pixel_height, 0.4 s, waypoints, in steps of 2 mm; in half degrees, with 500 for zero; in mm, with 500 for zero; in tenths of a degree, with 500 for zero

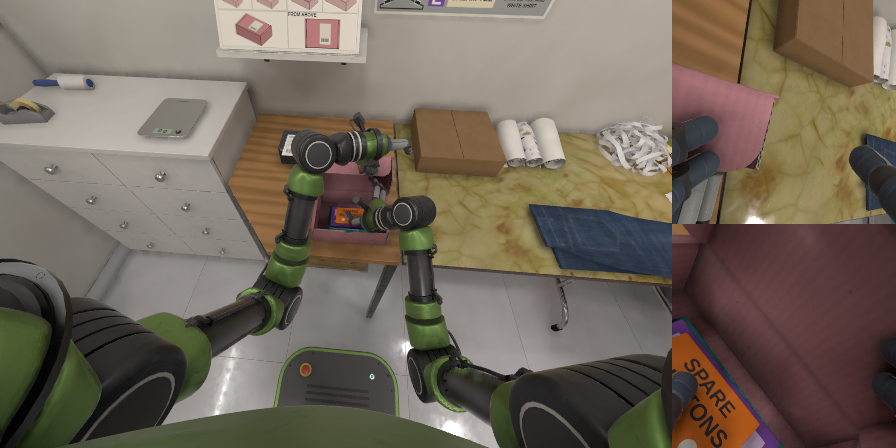R 75 596 482, -24 46 86, 60 -62 50, 108, tips 0 -62 145, 12 66 146, -12 61 146. L 134 438 483, 54 69 48, 81 -59 -6, 79, tips 0 49 146, 12 -47 147, -12 -47 147. Base. Camera 1430, 0 84 55, 100 0 0

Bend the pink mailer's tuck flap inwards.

R359200423498504499518t500467486i500499500m500502500 L382135515466523505508t500504500i500496500m500489499 B500500500
